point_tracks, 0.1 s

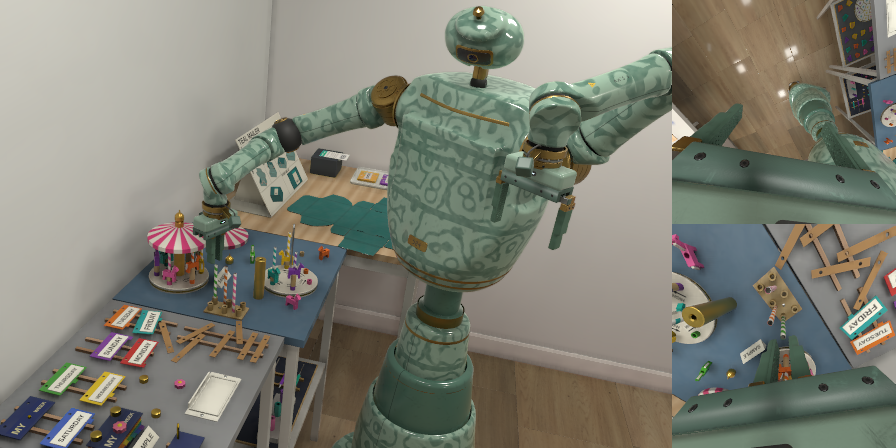R -309 84 1661, -10 90 42, -58 28 -76, 15. L 328 7 1129, -10 90 42, -65 -38 66, 110. Base. Camera 948, 11 -90 -42
0: (215.0, 213.0, 1.611)
1: (218.7, 253.6, 1.674)
2: (208.7, 258.1, 1.647)
10: (540.4, 161.8, 1.079)
11: (493.7, 212.9, 1.172)
12: (556.7, 241.9, 1.086)
base: (0.000, 0.000, 0.000)

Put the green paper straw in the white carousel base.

0: (216.1, 220.0, 1.616)
1: (219.8, 260.2, 1.680)
2: (209.8, 264.8, 1.653)
10: (540.4, 161.7, 1.079)
11: (493.7, 212.9, 1.172)
12: (556.7, 241.9, 1.086)
